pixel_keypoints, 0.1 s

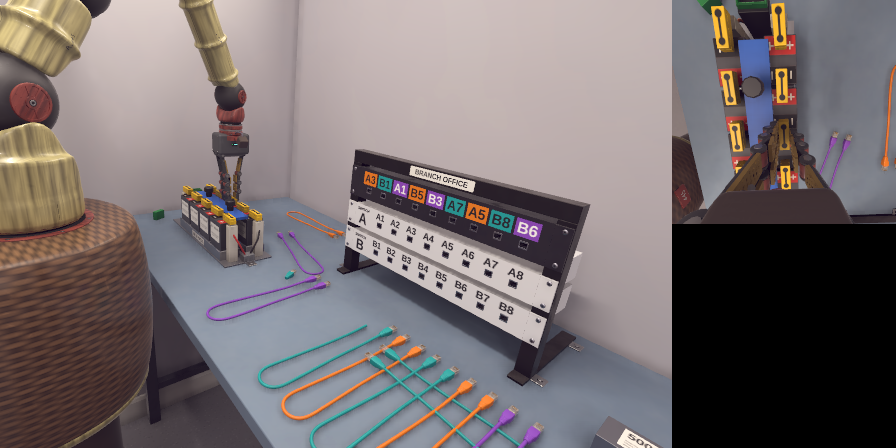R -308 -86 1111, -8 94 33, 77 -15 62, 15. Base. Camera 440, 9 -94 -33

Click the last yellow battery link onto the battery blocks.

R395392500388455497403452503 B500500500
